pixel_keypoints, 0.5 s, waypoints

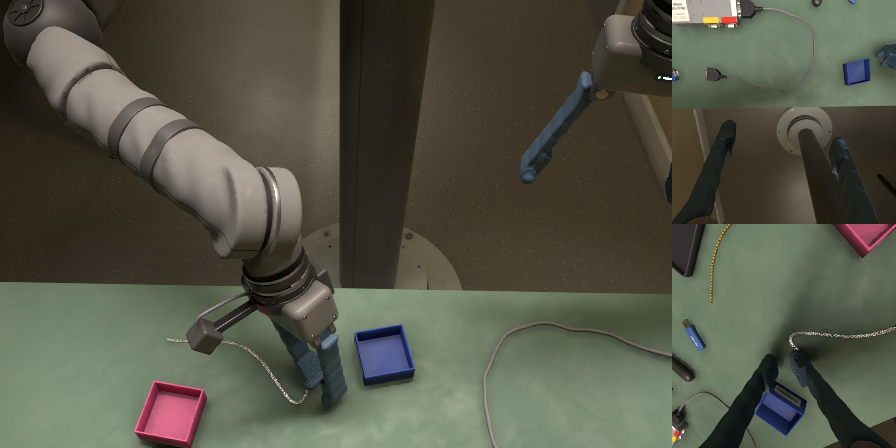R -14 181 687, 24 77 59, -66 -31 68, 17. L 260 -46 583, 0 61 79, -98 -16 13, 124. Camera 675, 0 -61 -79

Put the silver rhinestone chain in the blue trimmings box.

R421505604477585624447589605 L814282500689413500840446500
